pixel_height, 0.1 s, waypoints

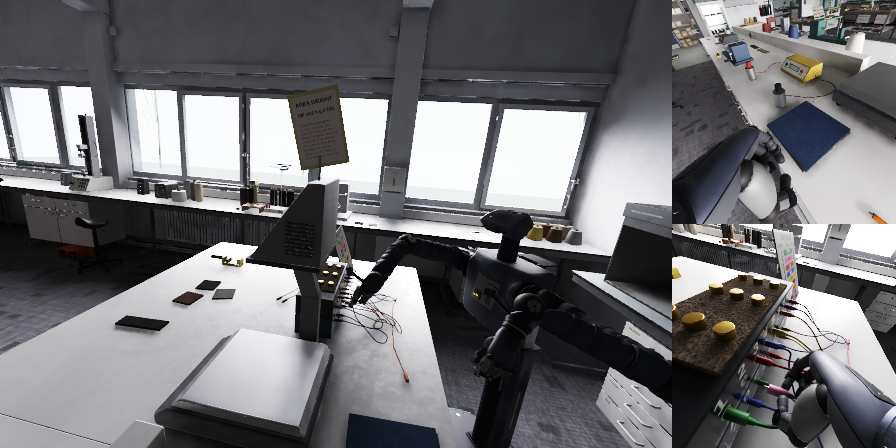R 107 639 1090, -43 90 5, 23 6 97, 1, tips 18 34 106, 19 56 108, 7 45 63, -10 43 56, -22 42 51. L 415 540 642, -37 88 29, 45 -10 89, 7, tips 17 -31 106, 18 -63 108, 6 -43 74, -10 -40 66, -21 -39 60. Base. Camera 761, 2 25 97, 100 -7 0

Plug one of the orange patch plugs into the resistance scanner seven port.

R347304122500499500499t501508497i502492496m500500500r500500500l500500500 L473366221500499500499t500499500i500500500m500500500r500500500l500500500 B500500500
